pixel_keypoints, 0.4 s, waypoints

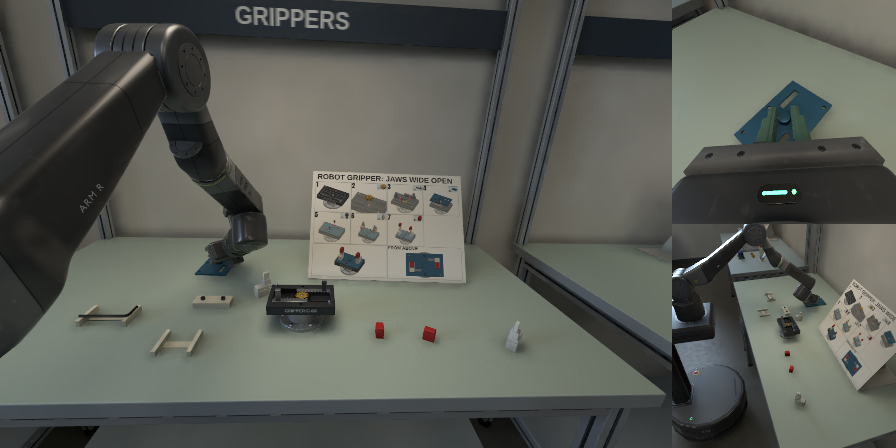R -332 96 858, -60 34 73, 71 -20 68, 19. Base. Camera 396, 4 -95 -32

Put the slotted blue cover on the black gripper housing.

R383484317378512371388510351 B500500500
